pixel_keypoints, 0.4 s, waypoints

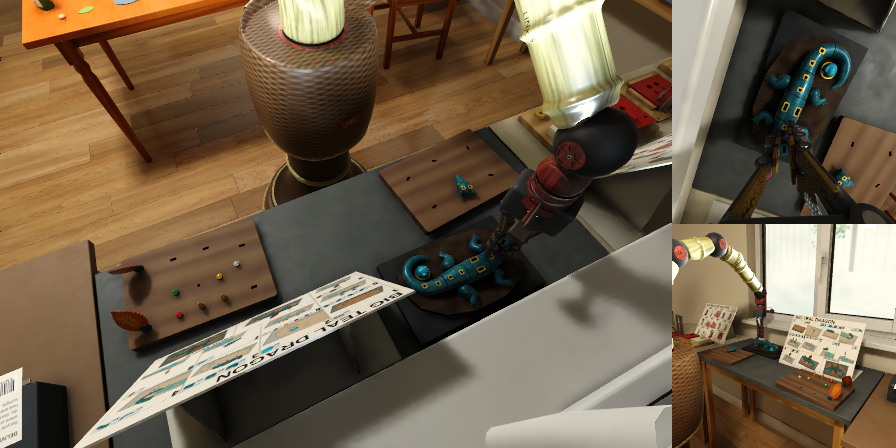R 308 44 654, 1 51 86, -77 -55 33, 9. Camera 694, -2 -51 -86

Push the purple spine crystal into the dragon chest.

R691482499666538501657529497
